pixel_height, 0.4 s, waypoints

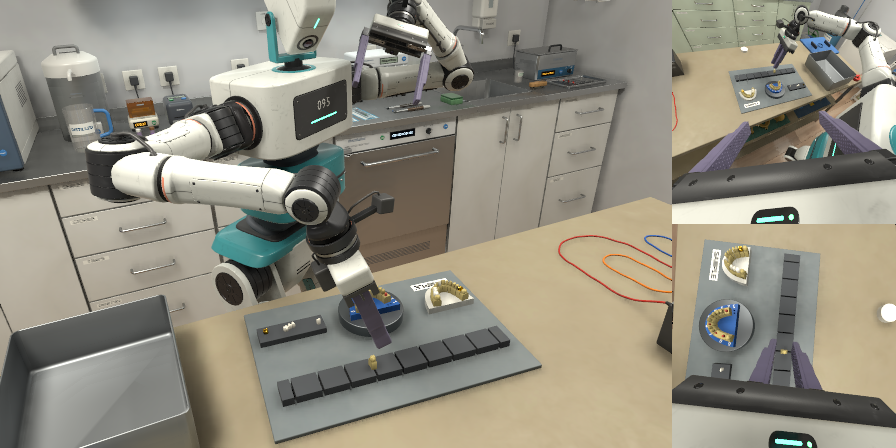R 45 505 604, 33 94 9, 25 0 -97, 28. L 102 247 1097, -23 68 -70, -95 -31 1, 128. Camera 594, -2 46 89, 100 4 0

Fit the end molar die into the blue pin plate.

R376345063500494499500
